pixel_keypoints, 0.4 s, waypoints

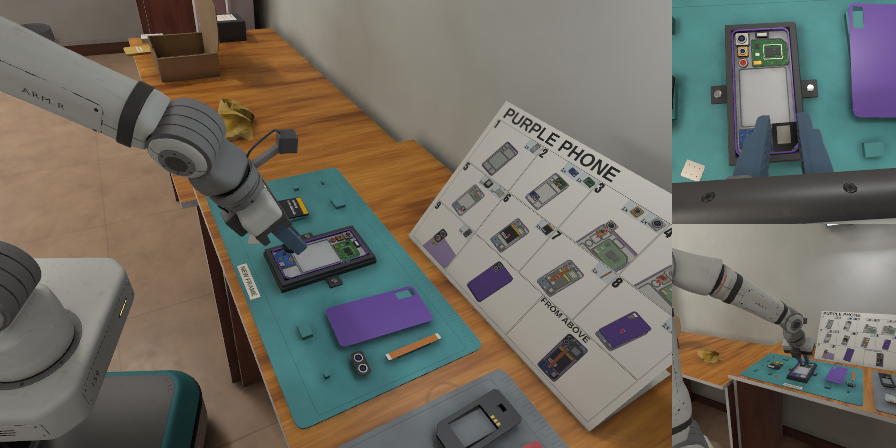R -64 23 624, 46 54 71, 44 56 -71, 21. Base. Camera 513, 6 -75 -66

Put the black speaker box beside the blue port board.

R410488548453540538461561545
